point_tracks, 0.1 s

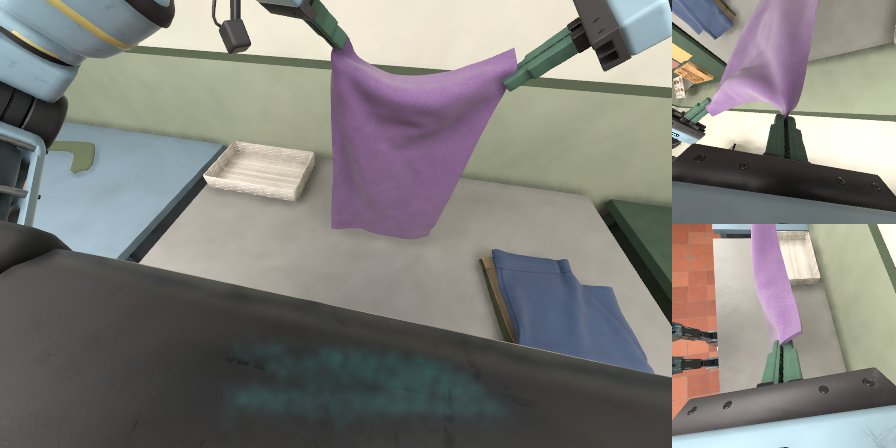R 264 -216 330, -52 24 82, 20 -90 38, 2. L 0 -278 334, 64 6 76, -60 -59 54, 3. Base. Head 12 52. Camera 626, 0 -62 -79
0: (650.4, -13.0, 0.232)
1: (514.7, 81.5, 0.326)
2: (513.0, 71.6, 0.334)
10: (263.5, -40.3, 0.242)
11: (330.3, 35.4, 0.340)
12: (339.6, 37.6, 0.327)
base: (0.000, 0.000, 0.000)
head: (0.208, 0.908)

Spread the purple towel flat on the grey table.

0: (650.1, -12.3, 0.232)
1: (514.5, 81.5, 0.326)
2: (513.0, 72.5, 0.334)
10: (263.4, -39.8, 0.242)
11: (330.9, 36.0, 0.339)
12: (338.8, 37.9, 0.328)
head: (0.206, 0.908)
